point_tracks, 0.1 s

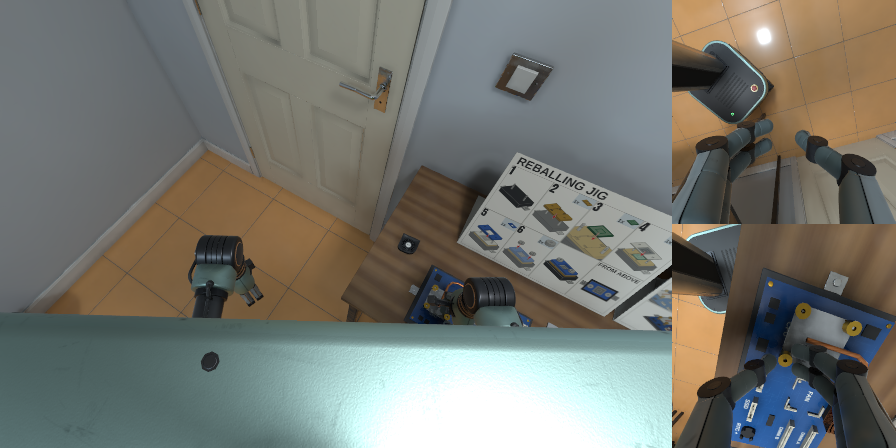R 285 237 797, 0 44 90, 18 -88 43, 15, tips 0 -17 145, 12 16 146, -12 16 146. L -224 164 798, -3 46 89, -62 -70 35, 24, tips 0 21 145, 12 -20 147, -12 -20 146. Base. Camera 872, 0 -44 -90
0: (464.5, 306.7, 0.689)
1: (446.8, 323.1, 0.789)
2: (447.2, 309.0, 0.804)
3: (0.000, -0.017, 0.145)
4: (0.012, 0.016, 0.146)
5: (-0.012, 0.016, 0.146)
10: (235.1, 272.1, 0.692)
11: (242.6, 280.9, 0.806)
12: (251.6, 294.1, 0.790)
13: (0.000, 0.021, 0.145)
14: (0.012, -0.020, 0.147)
15: (-0.012, -0.020, 0.146)
base: (0.000, 0.000, 0.000)

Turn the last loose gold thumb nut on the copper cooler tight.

0: (465.1, 306.7, 0.689)
1: (450.8, 322.8, 0.789)
2: (444.3, 309.2, 0.804)
5: (-0.012, 0.015, 0.146)
10: (235.0, 272.2, 0.692)
11: (242.6, 280.9, 0.806)
12: (251.6, 294.2, 0.790)
15: (-0.012, -0.020, 0.147)
